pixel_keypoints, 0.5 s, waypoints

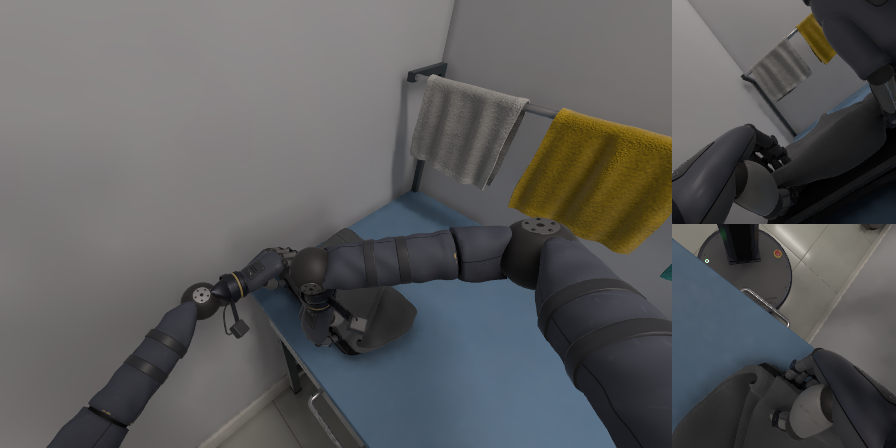R 16 215 613, 52 25 81, -56 82 11, 23, tips 14 28 125, 21 66 126, 4 66 126, -12 66 122, -27 68 109. L -99 124 715, 52 25 82, -56 82 11, 24, tips 15 -27 124, 21 -65 125, 4 -66 125, -13 -66 122, -28 -68 109. Base. Head 0 42. Camera 1417, 0 -74 -67

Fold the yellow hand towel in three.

R473651496513635496500662497t501496500i500503500m500504500r500504500l500503500 L424564499454585500465560499t501502500i500497500m500497500r500497500l500497500 B500500500
